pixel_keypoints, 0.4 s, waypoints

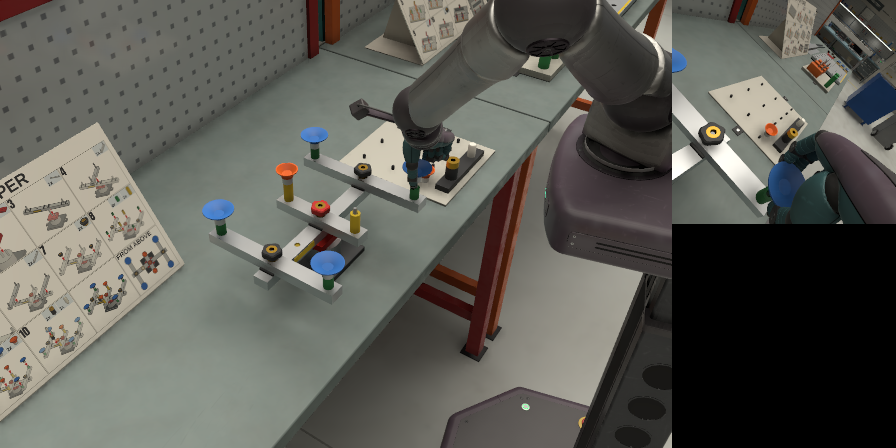R 146 -92 1254, -1 74 67, 34 -63 70, 24, tips 14 24 123, 24 66 125, 6 60 124, -10 43 56, -22 42 51. Base. Camera 909, 0 -76 -65

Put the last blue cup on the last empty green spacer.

R585345502576434508581419499t501515497i499491498m500493497r499500500l500500500 B500500500
